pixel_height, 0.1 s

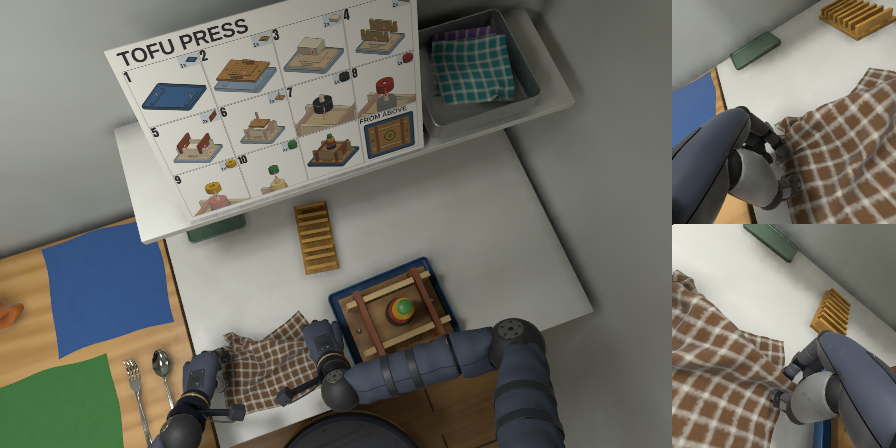R -39 1158 85, -6 100 0, -29 -2 96, 0, tips 15 39 123, 16 54 125, 7 44 66, -10 42 59, -21 41 53. L -228 1164 33, 23 97 8, 20 4 -98, 13, tips 15 -27 124, 15 -67 125, 7 -44 73, -10 -40 66, -21 -39 59. Base. Camera 1180, 1 96 30, 100 -1 0

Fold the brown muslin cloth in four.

R313342021500500500500t500503499i500497499m500500500r500500500l500500500 L227367010500500500499t500498500i500503499m500500500r500500500l500500500 B500500500
